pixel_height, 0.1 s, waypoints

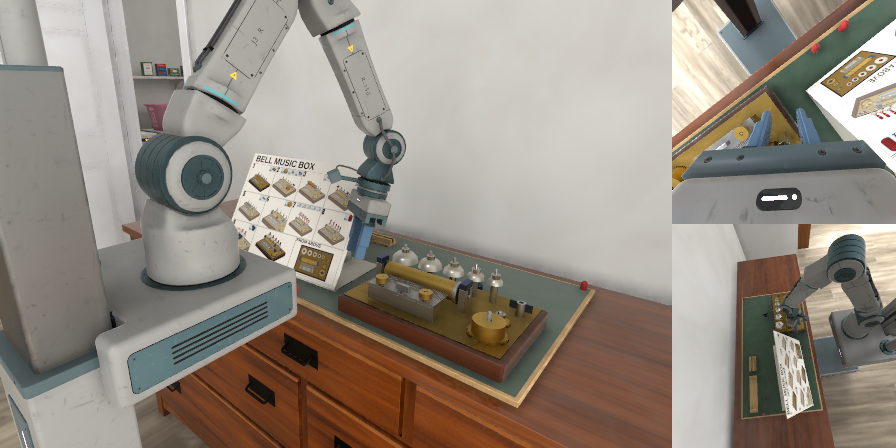R 43 328 834, -24 97 -8, -30 0 95, 36. Base. Camera 462, 0 31 95, 100 0 0

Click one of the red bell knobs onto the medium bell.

R330250124498492507500 B500500500
